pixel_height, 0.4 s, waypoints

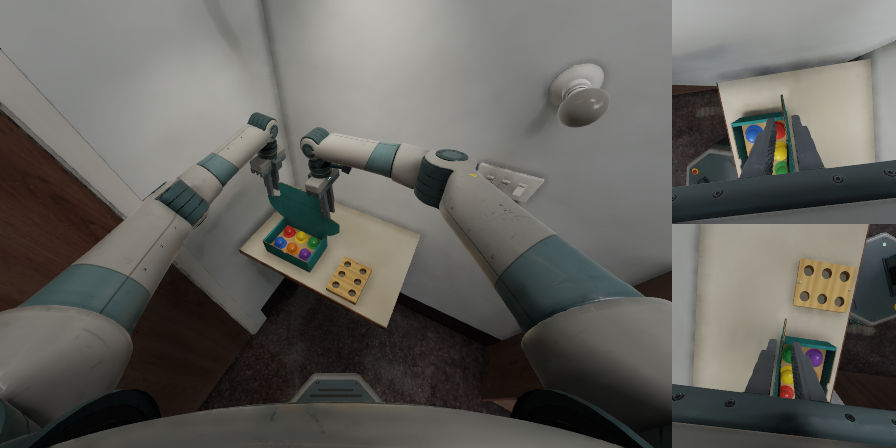R -24 589 543, 11 99 -6, -47 0 -88, 22. L -244 588 662, -11 99 6, 47 0 88, 23. Base. Head 0 50. Camera 825, 0 77 64, 100 0 0

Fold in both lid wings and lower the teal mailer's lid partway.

R330219192500500500500 L274196192500500500499 B500500500
